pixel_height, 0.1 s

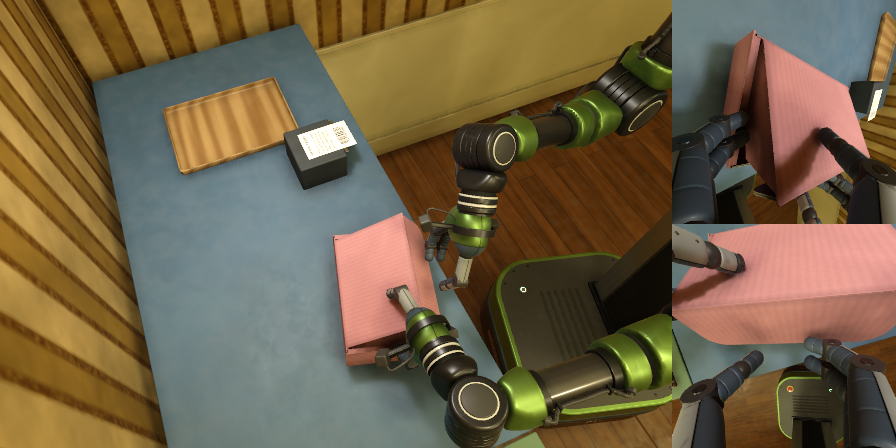R 161 793 383, -26 95 -16, -14 13 98, 44, tips 0 -31 145, 12 30 147, -12 29 147. L 83 804 292, -26 80 54, -22 -59 78, 75, tips 0 47 146, 12 -47 146, -12 -45 147. Base. Camera 921, -3 86 52, 100 3 0

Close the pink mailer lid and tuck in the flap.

R430272116500500500501t500500501i500501500m500499500 L398320111501500500501t500497500i500498500m500494500 B500500500
